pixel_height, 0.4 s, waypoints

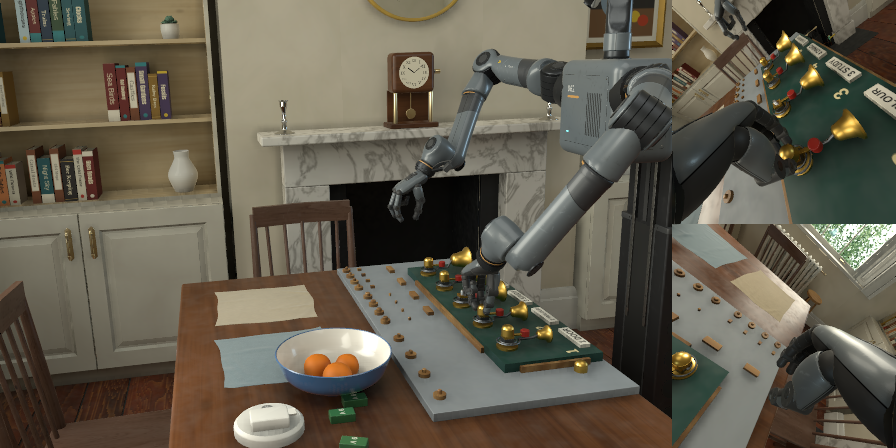R 203 473 1979, 1 100 0, -98 1 -20, 31, tips 17 23 123, 26 71 125, 6 71 124, -13 40 67. L 322 569 1461, -1 100 0, 29 0 -96, 17, tips 17 -30 123, 25 -66 125, 6 -62 124, -13 -42 57. Base. Camera 654, -1 24 97, 100 3 0

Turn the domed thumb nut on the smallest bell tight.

R407215181500500500499t500500500i500500500r500500500 L483304086500515499485t503477492i499512496m500509496r500500500
